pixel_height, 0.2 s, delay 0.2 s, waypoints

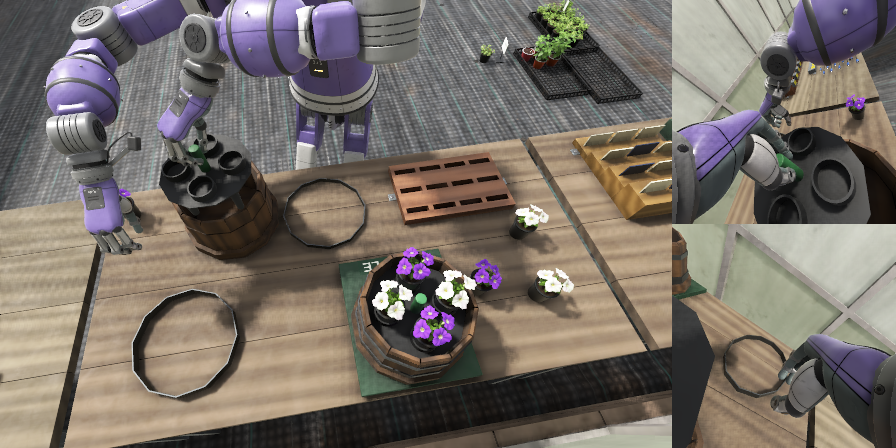R -440 618 346, 2 100 -3, 14 -3 -99, 27, tips 15 26 124, 21 68 125, 4 67 125, -13 68 122. L -302 513 485, 0 100 0, 73 0 68, 14, tips 15 -31 124, 22 -58 126, 4 -62 125, -12 -53 122. Base. Camera 838, -2 86 51, 100 3 0

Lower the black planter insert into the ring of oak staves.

R135236219500500500501t500500500i500500500m500500500r500500500 L198153273500498500487t501489497i499508497m500503498r500500500 B500500500
